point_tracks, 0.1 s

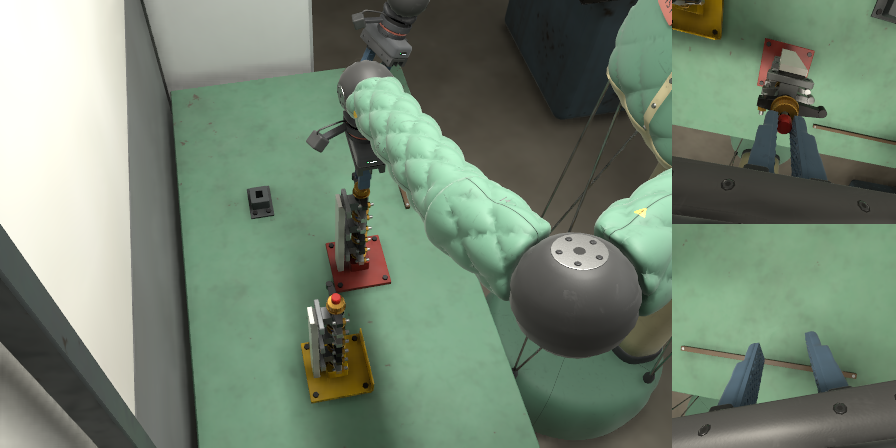R 71 -315 1494, -36 70 61, -52 -70 49, 42. L 47 -82 1196, 0 58 82, -20 -80 57, 14. Base. Camera 1981, 0 -58 -82
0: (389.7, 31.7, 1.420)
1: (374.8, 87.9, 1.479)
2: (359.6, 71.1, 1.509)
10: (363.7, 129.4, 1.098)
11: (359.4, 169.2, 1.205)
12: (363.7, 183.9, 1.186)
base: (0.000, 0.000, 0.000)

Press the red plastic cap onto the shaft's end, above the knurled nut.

0: (389.7, 31.7, 1.421)
1: (374.7, 87.8, 1.479)
2: (359.6, 71.1, 1.510)
10: (364.0, 131.3, 1.101)
11: (360.5, 173.8, 1.205)
12: (363.0, 182.4, 1.194)
